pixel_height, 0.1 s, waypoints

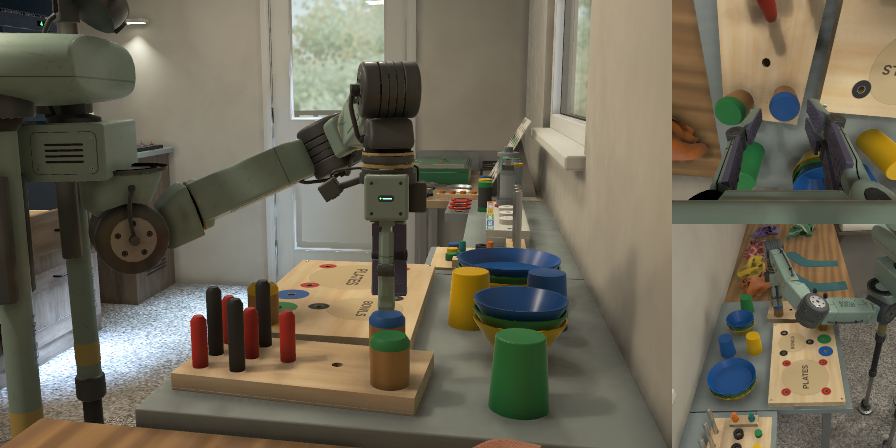R 62 238 859, 0 100 0, 13 0 99, 56. Base. Camera 351, 0 18 98, 100 1 0

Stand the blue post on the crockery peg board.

R386319072500500499500 B500500501
